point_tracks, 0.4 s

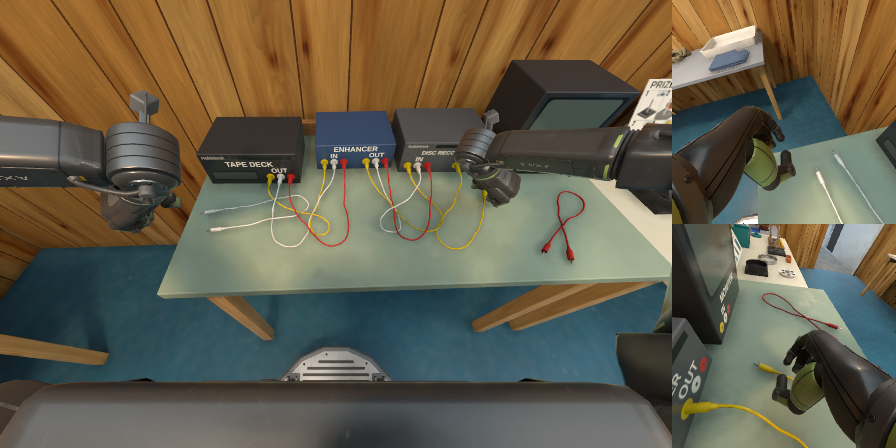R 412 -88 638, 15 22 96, 92 31 -22, 7, tips 18 31 106, 18 63 107, 6 43 74, -10 41 65, -21 39 59. L -338 -30 451, -7 22 97, 98 -15 11, 7, tips 17 -31 106, 18 -63 108, 6 -44 74, -10 -40 66, -22 -39 60. Base. Head 0 54. Camera 1327, 0 -59 -81
0: (511.1, 171.5, 0.522)
1: (480.6, 189.3, 0.641)
2: (491.1, 192.1, 0.635)
3: (0.018, 0.031, 0.106)
4: (0.018, 0.063, 0.107)
5: (0.006, 0.043, 0.074)
6: (-0.010, 0.041, 0.065)
7: (-0.021, 0.039, 0.059)
10: (104.7, 183.6, 0.335)
11: (167.3, 206.4, 0.453)
12: (152.4, 208.5, 0.450)
13: (0.017, -0.031, 0.106)
14: (0.018, -0.063, 0.108)
15: (0.006, -0.044, 0.074)
16: (-0.010, -0.040, 0.066)
17: (-0.022, -0.039, 0.060)
base: (0.000, 0.000, 0.000)
head: (0.001, 0.941)

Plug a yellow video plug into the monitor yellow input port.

0: (510.0, 173.0, 0.525)
1: (480.3, 190.8, 0.643)
2: (490.9, 193.6, 0.637)
10: (104.8, 183.6, 0.335)
11: (167.3, 206.4, 0.453)
12: (152.5, 208.4, 0.450)
13: (0.017, -0.032, 0.106)
14: (0.018, -0.063, 0.107)
head: (-0.001, 0.941)
